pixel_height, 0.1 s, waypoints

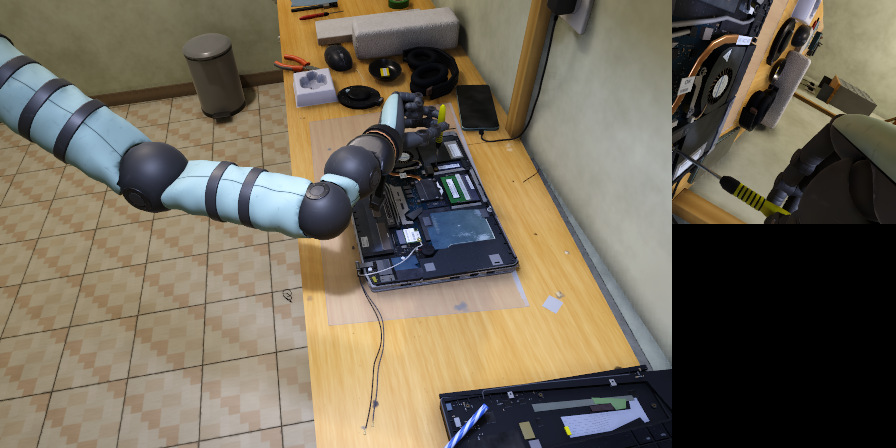R 132 486 680, 92 18 36, -37 2 93, 4, tips 15 36 124, 21 55 125, 5 54 125, -12 43 56, -28 40 51. Base. Camera 610, -6 73 69, 100 8 0

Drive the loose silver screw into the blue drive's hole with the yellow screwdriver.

R436123120500502499496t505533484i498480490m500484490r500500501l500499501 B500501500
